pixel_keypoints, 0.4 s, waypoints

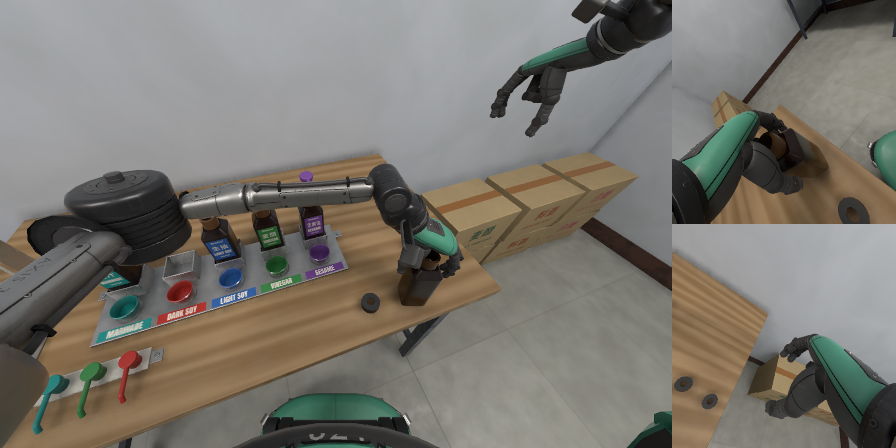R 353 -207 442, -1 68 73, -21 -72 66, 72, tips 15 3 124, 24 90 126, 6 90 126, -10 40 66, -21 39 59. L 180 93 460, 0 68 74, -100 -1 0, 74, tips 15 -2 125, 24 -91 125, 6 -91 125, -10 -40 66, -21 -39 60. Base. Head 0 41. Camera 516, 0 -68 -74

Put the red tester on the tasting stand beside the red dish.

R721228501696359496659329505t500500500i500500500m500500500r500500500l501500500 L607510504565566503607567503t500495500i500506500m500506500l500500500 B500500499
